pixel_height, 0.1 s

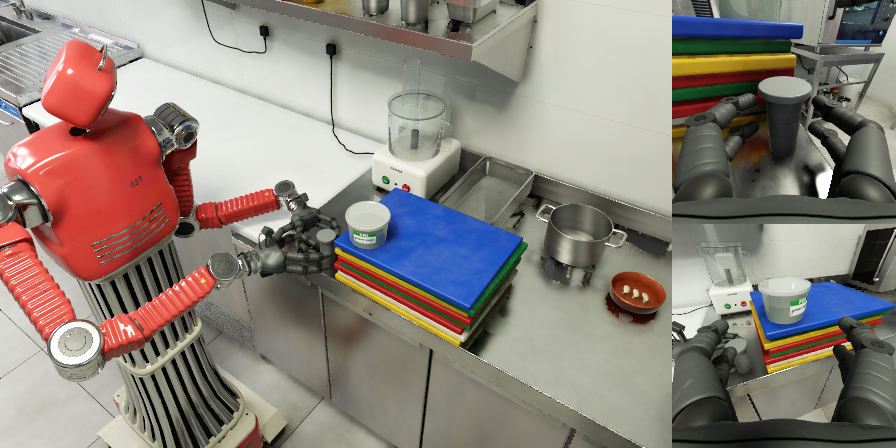R -100 903 1009, 83 18 53, 54 -1 -84, 122, tips 19 -70 146, 18 69 147, -18 69 147, -18 -69 147. L -76 1052 1188, 52 11 -85, -85 0 -52, 61, tips 19 39 146, 18 -39 146, -18 -39 146, -18 39 146. Camera 1117, -3 64 77, 100 4 0

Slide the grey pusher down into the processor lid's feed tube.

R310244214500500500501t500501500i500501500m500499500r500500499 L324242064500500500501t500499500i500500500m500500500r500500500
